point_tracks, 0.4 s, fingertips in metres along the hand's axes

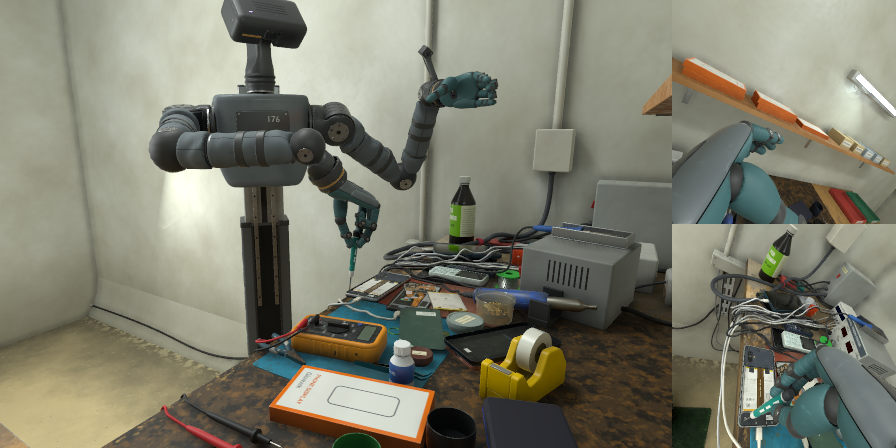R 37 33 871, 2 96 29, 87 -16 47, 3, tips 14 37 124, 24 55 126, 6 54 126, -10 41 61, -22 40 55. L 249 -271 885, -39 43 -81, -86 13 49, 96, tips 15 12 123, 21 -106 124, 4 -106 125, -13 -107 122, -28 -104 102. Camera 342, -1 -98 -22
0: (353.2, 180.3, 0.837)
1: (348.7, 240.3, 0.866)
2: (358.2, 238.4, 0.877)
3 thumb: (0.014, 0.037, 0.124)
4 index: (0.024, 0.055, 0.126)
5 middle: (0.006, 0.054, 0.126)
6 ring: (-0.010, 0.041, 0.061)
7 little: (-0.022, 0.040, 0.055)
10: (466.0, 79.8, 0.983)
11: (429.8, 97.6, 0.913)
12: (486.9, 81.4, 0.857)
13 thumb: (0.015, 0.012, 0.123)
14 index: (0.021, -0.106, 0.124)
15 middle: (0.004, -0.106, 0.125)
16 ring: (-0.013, -0.107, 0.122)
17 little: (-0.028, -0.104, 0.102)

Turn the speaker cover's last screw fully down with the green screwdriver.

0: (353.4, 176.8, 0.835)
1: (349.4, 237.0, 0.865)
2: (357.9, 235.3, 0.875)
3 thumb: (0.015, 0.043, 0.123)
4 index: (0.023, 0.052, 0.125)
5 middle: (0.006, 0.052, 0.125)
7 little: (-0.021, 0.040, 0.055)
10: (465.9, 79.9, 0.983)
11: (429.7, 97.5, 0.913)
12: (486.9, 81.3, 0.857)
